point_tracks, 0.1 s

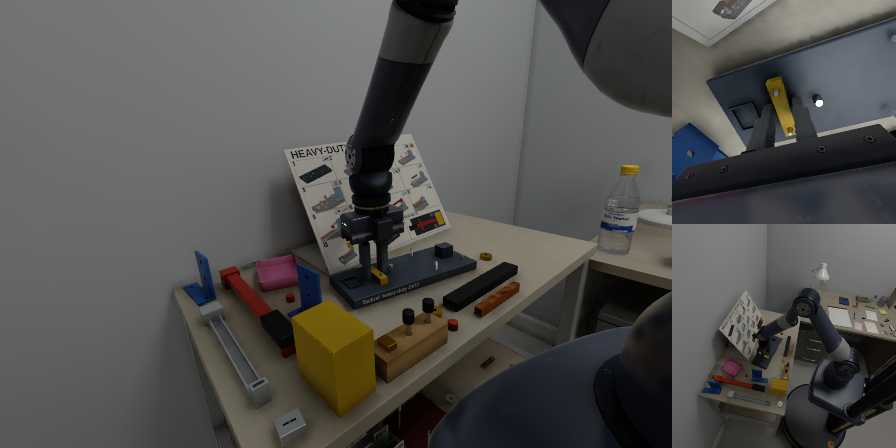R 74 90 610, 8 95 32, 91 -20 37, 23. Camera 318, -8 -95 -31
0: (370.8, 210.2, 0.572)
1: (363.6, 271.9, 0.602)
2: (382.5, 266.4, 0.618)

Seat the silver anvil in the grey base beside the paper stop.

0: (370.5, 204.7, 0.568)
1: (361.6, 267.6, 0.597)
2: (383.8, 261.3, 0.616)
